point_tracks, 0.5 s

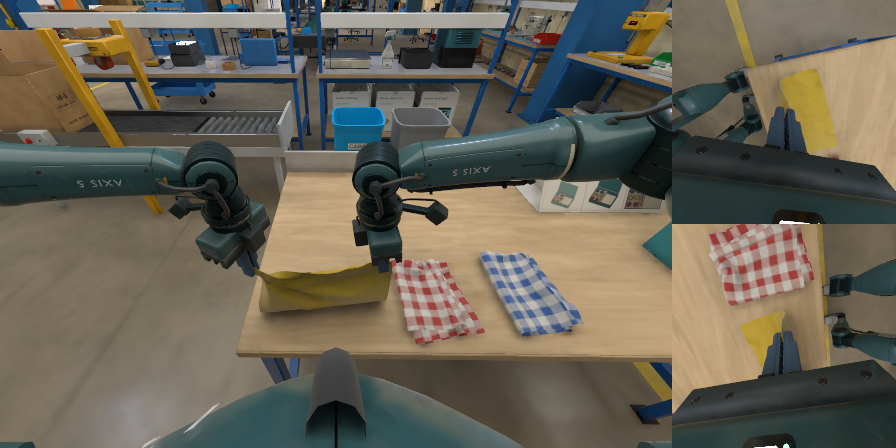R 90 77 478, 17 71 68, 3 69 -73, 2. L -161 82 471, 1 73 68, 42 -62 66, 3. Base. Head 0 43. Camera 555, 0 -73 -68
0: (379.1, 217.6, 0.397)
1: (381.1, 258.7, 0.486)
2: (383.0, 267.9, 0.470)
10: (230.8, 219.4, 0.390)
11: (253.6, 262.3, 0.479)
12: (245.8, 271.1, 0.464)
base: (0.000, 0.000, 0.000)
head: (0.001, 0.749)

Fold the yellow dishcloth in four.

0: (380.6, 246.5, 0.391)
1: (382.4, 283.2, 0.480)
2: (384.3, 292.5, 0.465)
10: (230.2, 249.2, 0.384)
11: (252.9, 287.6, 0.472)
12: (246.0, 296.3, 0.459)
head: (0.002, 0.749)
